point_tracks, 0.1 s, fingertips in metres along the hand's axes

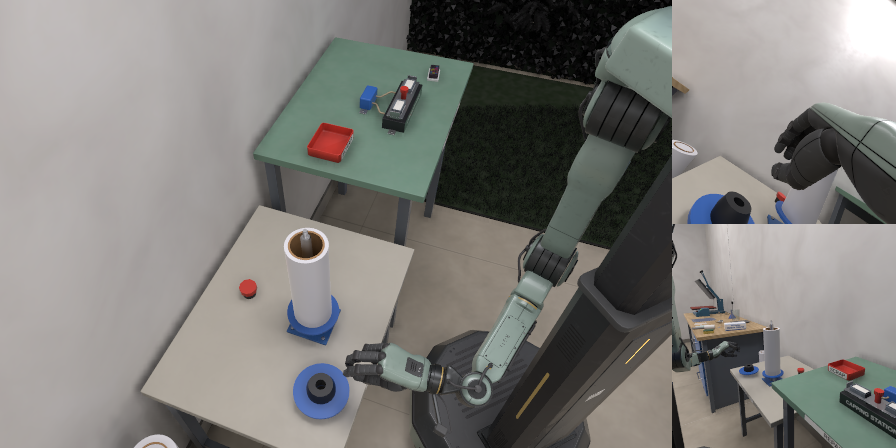R 45 339 1168, -80 19 58, -54 -65 -54, 17, tips 20 38 149, 30 74 150, 8 74 150, -13 49 80. Base. Camera 1300, -2 -64 -77
0: (400.3, 370.4, 1.098)
1: (358.7, 375.4, 1.177)
2: (350.4, 367.5, 1.158)
3 thumb: (0.020, 0.038, 0.149)
4 index: (0.030, 0.074, 0.150)
5 middle: (0.008, 0.074, 0.150)
6 ring: (-0.013, 0.049, 0.080)
base: (0.000, 0.000, 0.000)

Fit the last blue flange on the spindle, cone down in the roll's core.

0: (399.9, 374.6, 1.113)
1: (358.9, 379.2, 1.192)
2: (350.6, 371.5, 1.173)
4 index: (0.031, 0.074, 0.151)
5 middle: (0.008, 0.075, 0.150)
